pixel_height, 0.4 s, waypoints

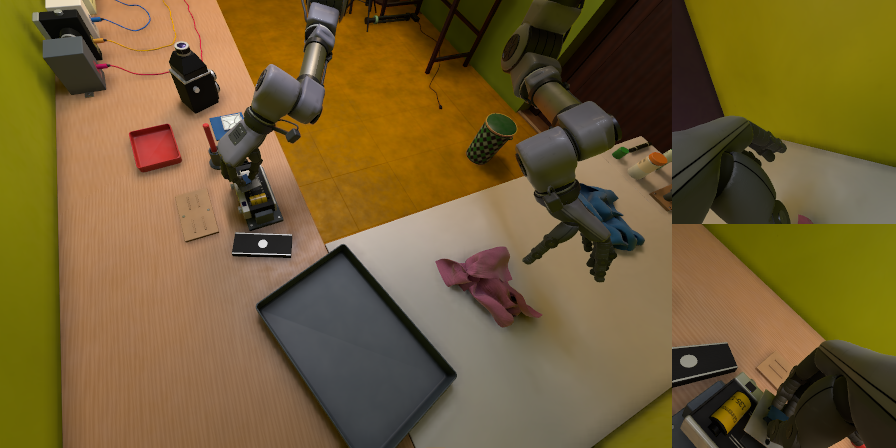R -149 592 440, 0 100 -1, -82 0 -58, 9, tips 15 34 124, 21 58 125, 5 58 125, -12 42 56, -28 39 51. L 490 485 205, 4 87 -50, -94 20 27, 96, tips 15 12 123, 26 -105 124, 5 -106 125, -16 -106 122, -40 -102 103. Base. Camera 694, 10 87 48, 99 -11 0

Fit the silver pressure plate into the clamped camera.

R251178087500524501491t502515495i499492497m500493497r500500500l500500500 B500500500
